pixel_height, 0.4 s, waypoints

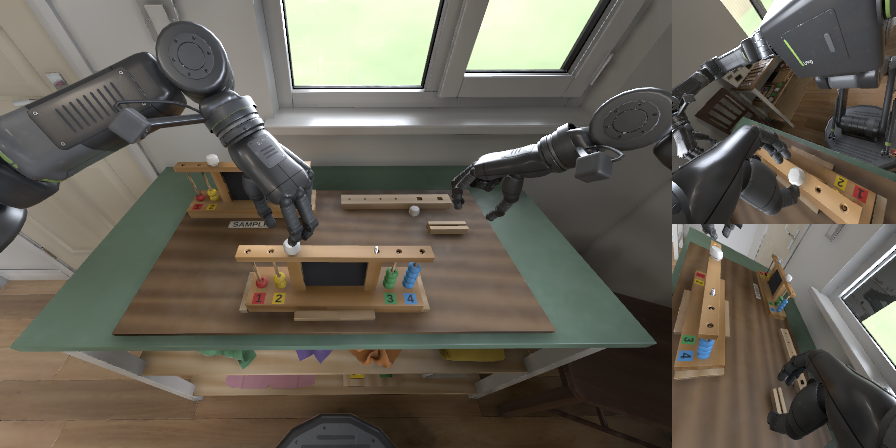R 275 319 350, 0 100 0, -77 0 63, 44, tips 15 17 124, 24 76 125, 6 77 125, -10 40 65, -21 39 59. L -82 272 252, -1 100 -1, -82 0 57, 38, tips 15 -20 124, 24 -72 125, 6 -73 125, -10 -41 63, -21 -39 57. Base. Head 0 37. Camera 490, 0 72 69, 100 0 0

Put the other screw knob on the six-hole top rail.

R443196141500465500491t500503500i500498500m500497500r499500501l500500501 L251223239500464500500t500500500i500501500m500499500r500501502l500499502 B500500500 E498501
